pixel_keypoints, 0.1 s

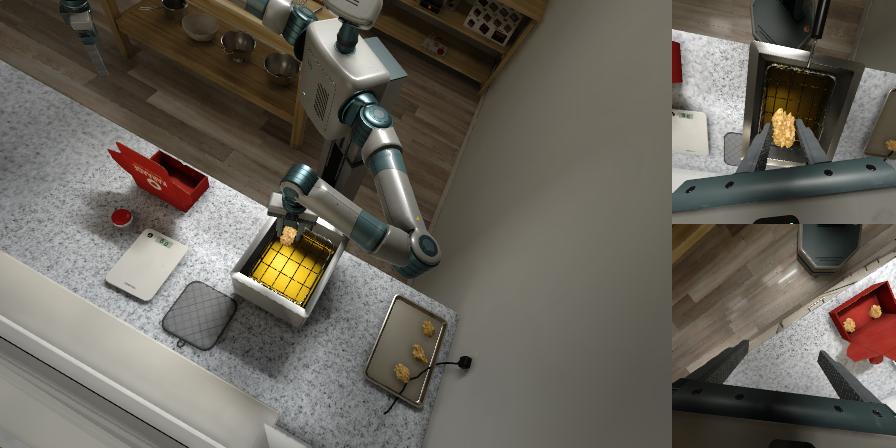R -764 -541 1097, -21 44 87, 36 87 -35, 128. L -138 29 999, -21 48 85, 97 22 11, 44. Base. Camera 1214, 20 -44 -87

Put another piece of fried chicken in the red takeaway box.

R249198500 L436459530442494526424488527
